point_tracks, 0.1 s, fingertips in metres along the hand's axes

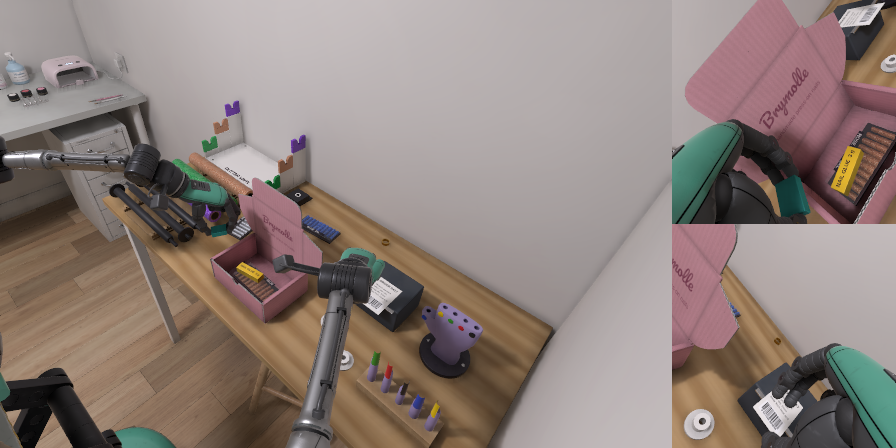R 26 123 742, -1 63 77, 29 -74 61, 31, tips 15 24 124, 24 70 126, 6 70 125, -10 40 66, -21 39 59. L -270 9 898, 2 73 68, -93 26 -25, 30, tips 14 -20 125, 24 -64 126, 6 -66 125, -10 -43 56, -22 -42 51. Base. Camera 761, 5 -75 -66
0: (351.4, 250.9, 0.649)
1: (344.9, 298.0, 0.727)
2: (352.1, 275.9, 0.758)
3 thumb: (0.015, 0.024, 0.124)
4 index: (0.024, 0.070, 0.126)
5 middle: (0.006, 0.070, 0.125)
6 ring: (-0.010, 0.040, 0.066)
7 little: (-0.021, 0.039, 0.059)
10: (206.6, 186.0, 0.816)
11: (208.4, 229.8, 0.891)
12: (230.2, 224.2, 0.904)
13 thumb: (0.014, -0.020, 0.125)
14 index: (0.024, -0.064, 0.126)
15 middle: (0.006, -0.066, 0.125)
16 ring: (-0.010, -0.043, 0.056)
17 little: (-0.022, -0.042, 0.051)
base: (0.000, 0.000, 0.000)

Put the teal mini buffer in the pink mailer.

0: (351.5, 251.0, 0.649)
1: (345.0, 298.1, 0.727)
2: (352.1, 276.0, 0.758)
3 thumb: (0.015, 0.025, 0.124)
10: (224.2, 201.9, 0.804)
11: (226.1, 244.3, 0.880)
12: (241.8, 240.6, 0.889)
13 thumb: (0.015, -0.033, 0.123)
14 index: (0.023, -0.058, 0.124)
15 middle: (0.006, -0.061, 0.123)
